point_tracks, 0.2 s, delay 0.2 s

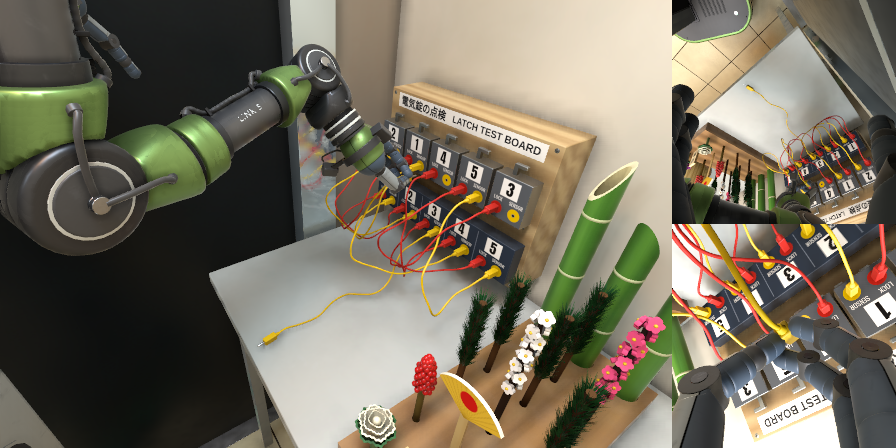R 117 -86 677, 64 30 70, -19 -83 53, 0, tips 0 -8 144, 12 12 147, -12 -2 142. L -344 -201 557, 21 75 62, 21 -66 72, 126, tips 0 75 145, 12 -74 147, -12 -74 147. Base. Camera 1370, 0 -83 -56
0: (360.4, 145.1, 0.592)
1: (402.1, 179.4, 0.671)
2: (399.0, 170.8, 0.682)
3: (0.000, -0.008, 0.144)
4: (0.012, 0.012, 0.147)
5: (-0.012, -0.002, 0.142)
10: (44.5, -6.1, 0.482)
11: (130.6, 68.3, 0.609)
12: (64.4, 108.0, 0.504)
13: (0.000, 0.075, 0.145)
14: (0.012, -0.074, 0.147)
15: (-0.012, -0.074, 0.147)
base: (0.000, 0.000, 0.000)

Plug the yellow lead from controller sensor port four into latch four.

0: (385.7, 154.7, 0.635)
1: (420.7, 186.9, 0.715)
2: (416.9, 179.2, 0.726)
3: (0.000, 0.006, 0.137)
4: (0.012, -0.012, 0.134)
5: (-0.012, -0.007, 0.139)
10: (45.2, -6.0, 0.482)
11: (131.0, 68.4, 0.610)
12: (64.9, 108.0, 0.504)
